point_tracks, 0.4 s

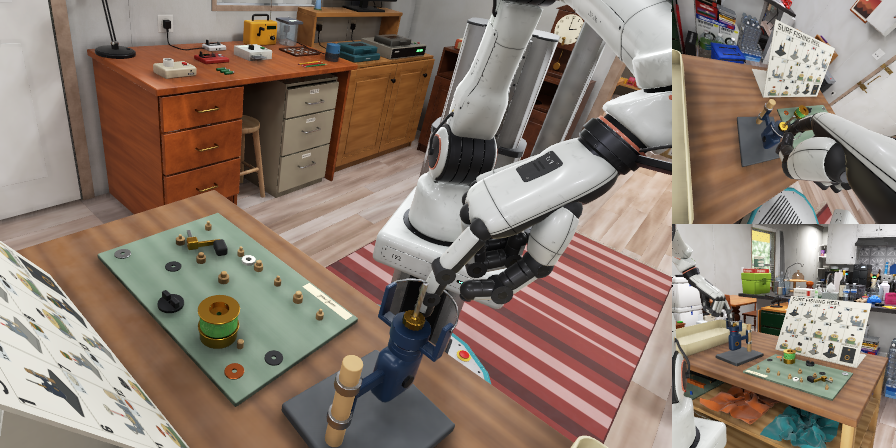R 192 90 544, 0 85 53, -100 -3 5, 0, tips 46 111 134, 37 156 173, 8 57 91, -14 53 84, -31 53 78. Base. Camera 520, 15 -83 -53
0: (519.3, 211.7, 0.480)
1: (506.6, 299.5, 0.543)
2: (489.4, 298.9, 0.544)
3: (0.046, 0.111, 0.134)
4: (0.037, 0.156, 0.173)
5: (0.008, 0.057, 0.091)
6: (-0.014, 0.053, 0.084)
7: (-0.031, 0.053, 0.078)
base: (0.000, 0.000, 0.000)

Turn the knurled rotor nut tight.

0: (531.0, 224.0, 0.461)
1: (516.6, 313.1, 0.525)
2: (498.8, 312.6, 0.526)
4: (0.041, 0.155, 0.172)
6: (-0.014, 0.053, 0.083)
7: (-0.031, 0.053, 0.077)
